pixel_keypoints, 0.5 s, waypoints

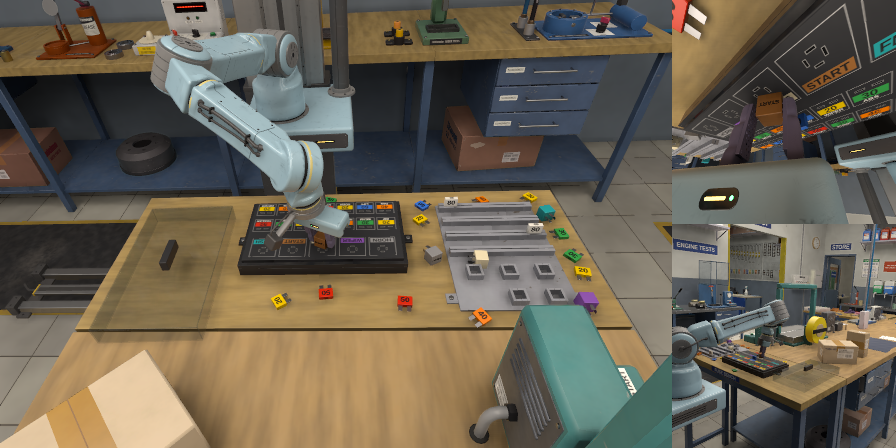R -42 24 831, 13 62 77, -88 -28 38, 30. Base. Camera 1485, -5 -75 -66

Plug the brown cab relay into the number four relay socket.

R456483482488523501467512501 B500500500
